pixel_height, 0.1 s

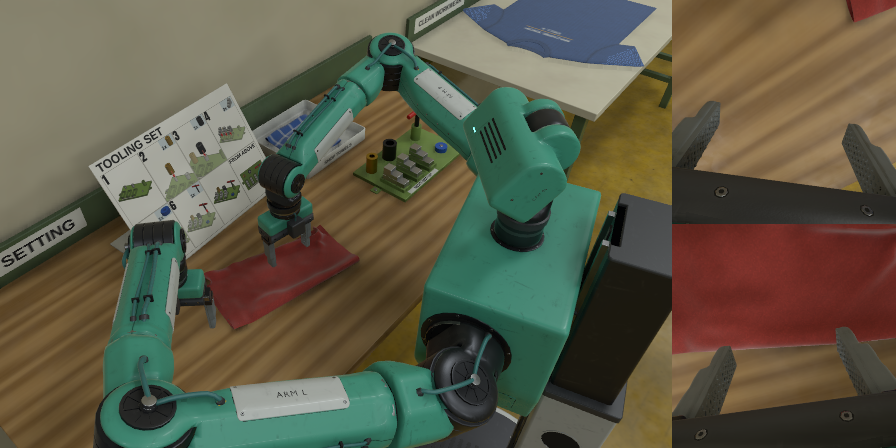R -109 917 873, 1 100 0, 75 0 66, 82. L -291 870 647, 0 100 0, 100 0 5, 100. Base. Camera 1023, 0 69 72, 100 1 0

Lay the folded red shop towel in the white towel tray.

R285253086500505500493 L181321152 B500500500
